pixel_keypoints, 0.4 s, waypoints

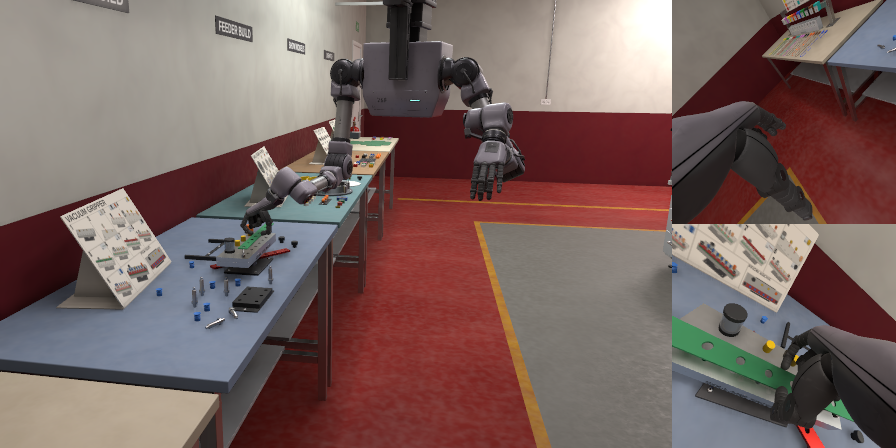R -268 39 1913, -1 97 24, -95 -9 31, 14, tips 15 26 108, 23 65 109, 5 44 65, -12 42 58, -27 39 53. L 395 -88 1524, -1 97 24, 41 -22 89, 96, tips 15 12 123, 26 -105 124, 5 -106 125, -16 -106 122, -40 -102 103. Base. Camera 615, 1 -97 -24

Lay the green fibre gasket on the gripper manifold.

R420468501423520502419519500t500504499i500496499m500500500r500500500l500500500 L646384500i500500500m500500500 B500500500
